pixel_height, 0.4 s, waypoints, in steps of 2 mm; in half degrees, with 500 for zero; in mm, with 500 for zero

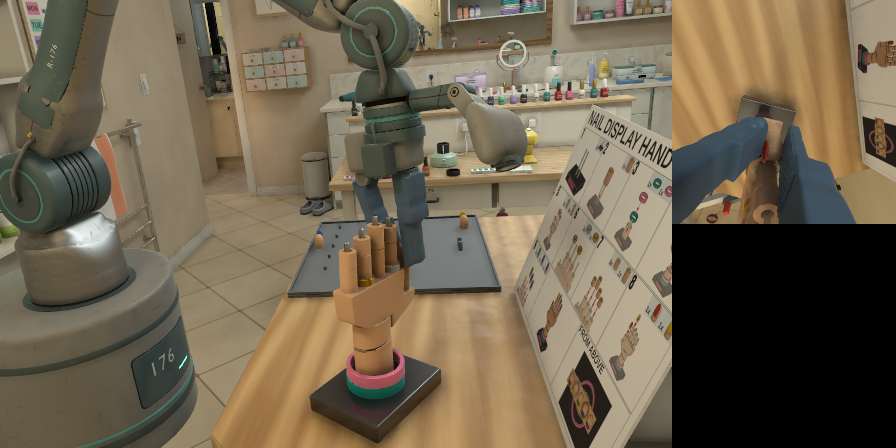R 64 250 597, 6 99 -12, 75 -12 -65, 17. Camera 1291, -3 33 95, 100 10 0

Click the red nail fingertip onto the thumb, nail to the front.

R406247524506500496483
